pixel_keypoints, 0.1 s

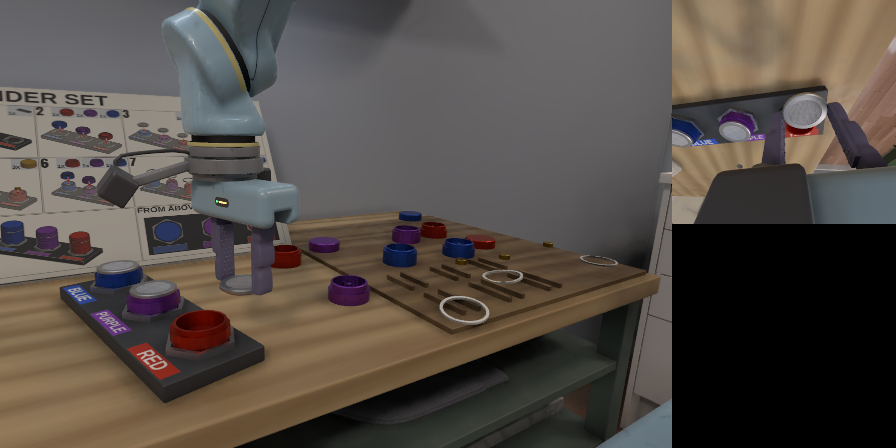R -104 42 420, -2 98 22, 76 16 -63, 44. Base. Camera 206, 2 -98 -21

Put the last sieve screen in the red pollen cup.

R348375440337563442373586444 B500500500
